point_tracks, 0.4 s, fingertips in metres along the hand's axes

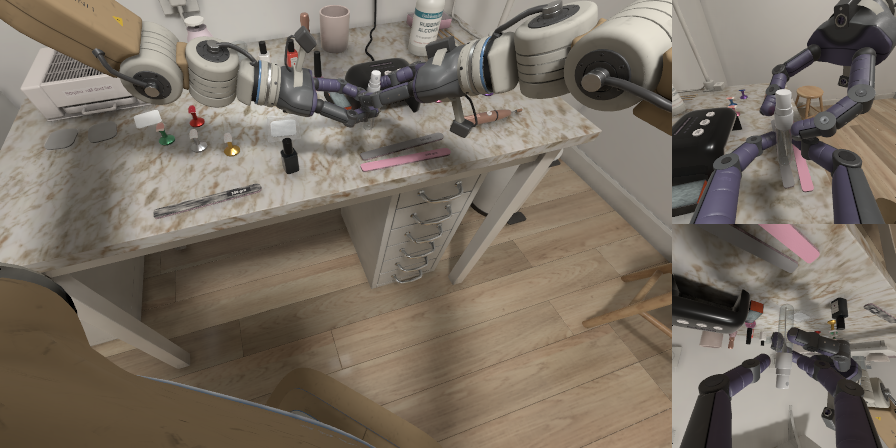R 61 -208 483, -67 -16 73, -64 63 -44, 30, tips 0 -24 146, 0 23 146. L 52 -192 510, 94 6 34, 16 80 -58, 12, tips 0 15 145, 0 -14 146. Camera 409, 0 -58 -81
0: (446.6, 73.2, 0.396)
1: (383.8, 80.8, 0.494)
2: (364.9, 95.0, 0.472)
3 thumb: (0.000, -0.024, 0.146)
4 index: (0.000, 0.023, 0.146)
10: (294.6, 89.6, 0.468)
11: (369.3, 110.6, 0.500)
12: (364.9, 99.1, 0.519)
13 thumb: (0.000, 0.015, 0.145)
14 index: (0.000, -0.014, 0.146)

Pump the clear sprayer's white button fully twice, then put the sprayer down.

0: (448.4, 71.1, 0.393)
1: (384.5, 77.9, 0.491)
2: (365.4, 92.0, 0.468)
4 index: (0.000, 0.023, 0.147)
10: (294.6, 89.6, 0.468)
11: (368.4, 108.4, 0.504)
12: (365.6, 101.2, 0.515)
13 thumb: (0.000, -0.010, 0.132)
14 index: (0.000, 0.022, 0.124)
